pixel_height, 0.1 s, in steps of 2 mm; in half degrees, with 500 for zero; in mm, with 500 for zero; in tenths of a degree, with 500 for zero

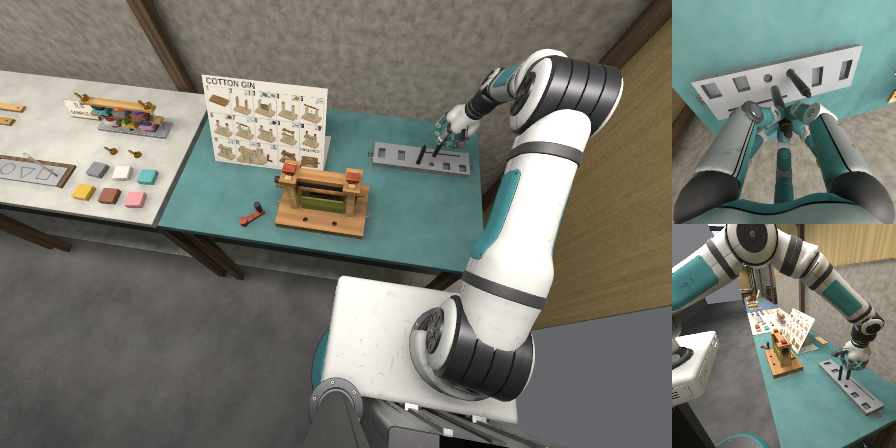R 360 762 680, -21 96 18, -30 -23 93, 9, tips 0 -12 146, 11 -3 146, 7 11 146, -8 11 146, -12 -4 146. Base. Camera 1723, 0 90 43, 100 0 0

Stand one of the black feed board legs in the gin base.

R443138488500504499521t500528478i462512463m477467464r524467463l536511466 B500500500
